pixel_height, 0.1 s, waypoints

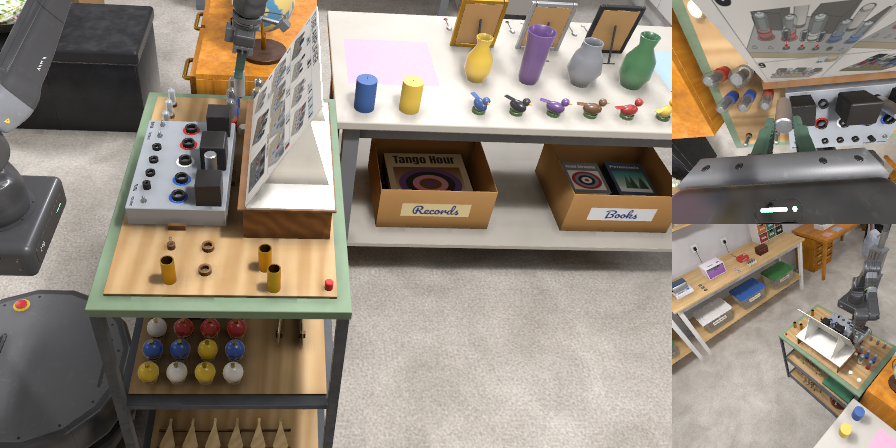R -177 850 1451, -16 99 0, 4 0 -100, 25. Base. Camera 1068, 5 68 73, 100 -7 0

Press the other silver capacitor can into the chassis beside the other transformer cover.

R238069218500500499487 B500500500
